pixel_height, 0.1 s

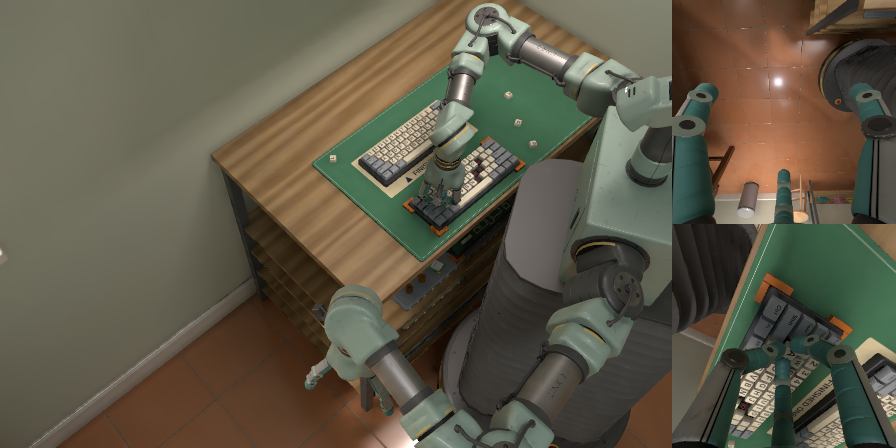R 203 1336 920, 0 100 0, -68 0 73, 8, tips 0 -7 146, 15 7 146, -12 5 146. L -5 1142 417, 0 100 0, 34 0 94, 142, tips 0 82 147, 71 -41 147, -71 -41 147. Base. Camera 1386, -3 84 54, 100 4 0

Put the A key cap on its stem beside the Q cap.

R440199050500500500492t500503499i493498497m505498497 B500500500
